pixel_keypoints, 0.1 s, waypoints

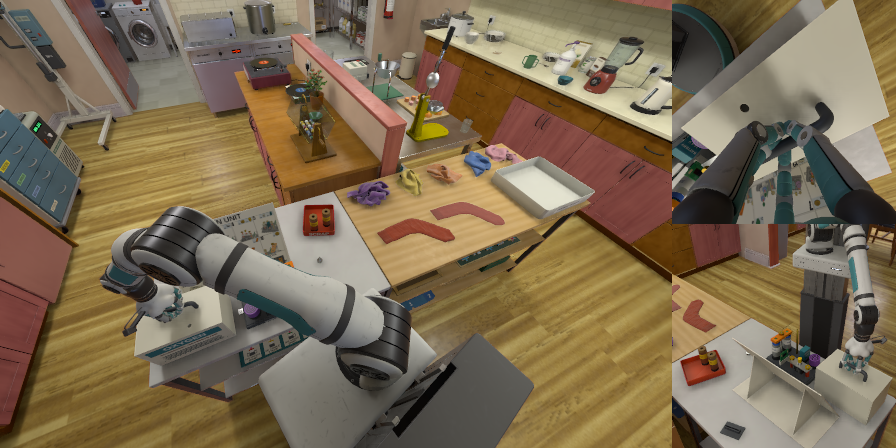R -539 292 827, 0 63 77, -41 -71 58, 24, tips 0 -8 147, 9 -2 150, 14 22 146, -14 21 147, -10 -3 148. Base. Camera 1017, 0 -64 -77

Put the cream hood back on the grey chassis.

R308596445330627457330615447t500505498i491503495m499495498r502494498l507502496 B500500500
